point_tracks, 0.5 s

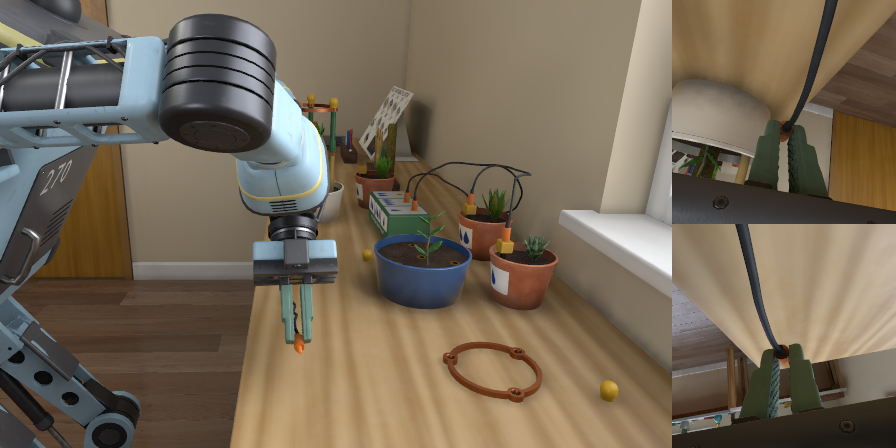R -48 140 672, 8 90 -43, 99 -2 15, 11. L -129 -46 1213, -14 46 88, -98 4 -17, 9. Base. Camera 418, 3 -95 -32
0: (292.9, 246.2, 0.723)
1: (285.2, 332.7, 0.669)
2: (309.3, 331.5, 0.674)
10: (281.7, 175.2, 1.107)
11: (272.8, 203.2, 1.210)
12: (285.5, 202.9, 1.215)
base: (0.000, 0.000, 0.000)

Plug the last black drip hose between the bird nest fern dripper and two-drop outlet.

0: (295.4, 176.4, 0.730)
1: (293.0, 261.4, 0.698)
2: (308.0, 260.3, 0.699)
10: (297.7, 120.5, 1.088)
11: (291.2, 162.2, 1.179)
12: (300.0, 161.7, 1.182)
